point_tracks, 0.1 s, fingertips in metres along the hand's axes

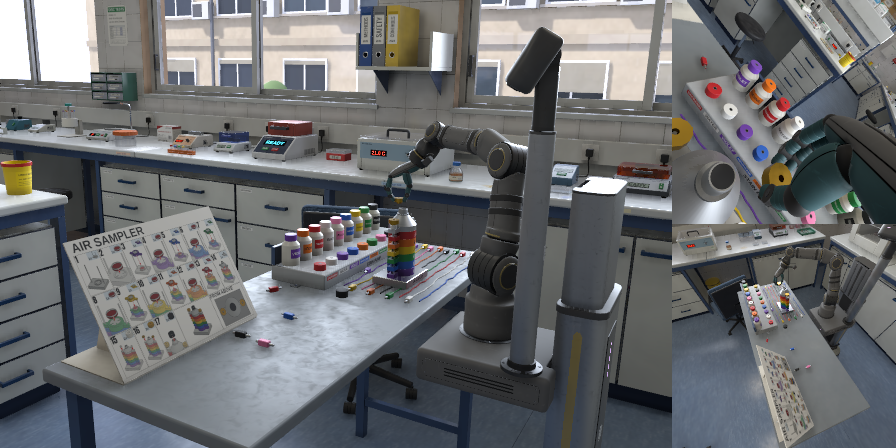R 183 -76 1871, -2 97 23, -93 -10 34, 20, tips 13 22 104, 18 54 105, 3 56 105. Base. Camera 606, 1 -97 -24
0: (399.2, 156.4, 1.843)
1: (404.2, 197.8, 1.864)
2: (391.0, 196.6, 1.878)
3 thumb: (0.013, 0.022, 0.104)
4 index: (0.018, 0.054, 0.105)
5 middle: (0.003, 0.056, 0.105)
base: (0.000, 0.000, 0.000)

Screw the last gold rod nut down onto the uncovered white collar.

0: (412.9, 158.2, 1.868)
1: (415.7, 198.7, 1.892)
2: (407.3, 198.1, 1.900)
3 thumb: (0.014, 0.039, 0.099)
4 index: (0.017, 0.044, 0.102)
5 middle: (0.004, 0.049, 0.103)
